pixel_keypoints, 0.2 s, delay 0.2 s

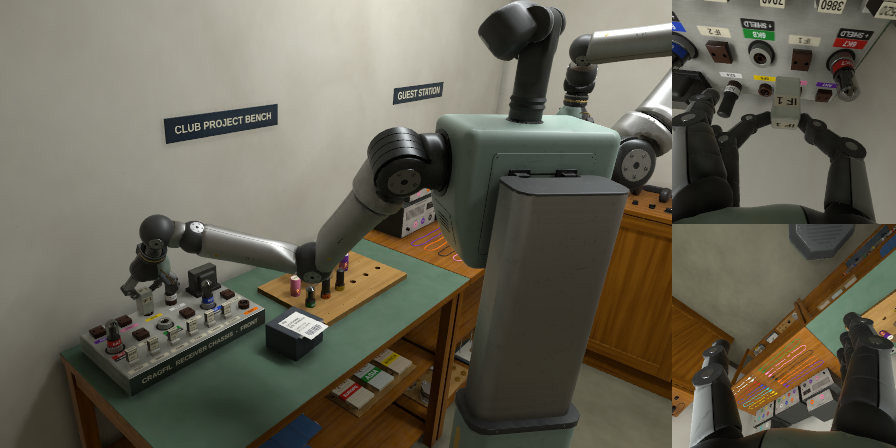R 639 -185 1401, -4 92 38, -99 2 -14, 126, tips 0 -75 145, 23 74 147, 0 74 147, -23 74 147. L -484 169 1256, -38 65 66, -66 31 -69, 24, tips 0 23 143, 23 -78 145, 0 -19 145, -23 -84 143. Base. Camera 845, 4 -92 -38

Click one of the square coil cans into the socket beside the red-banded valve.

R734337500 L308578499297623503307616495t500464480m500550463r500495496 B500500500
